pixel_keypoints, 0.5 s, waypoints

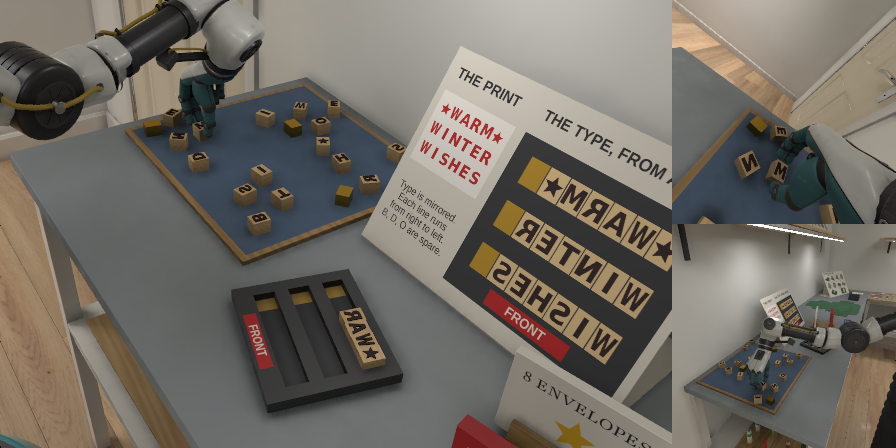R -233 -174 1201, -7 80 60, -56 -52 64, 34, tips 15 22 124, 24 71 126, 6 71 125, -10 40 66, -21 39 60. Base. Camera 635, 6 -80 -60

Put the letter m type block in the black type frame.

R361252500371357503360341498t500505500i500494500m500495500r500500500l500500500 B500500500
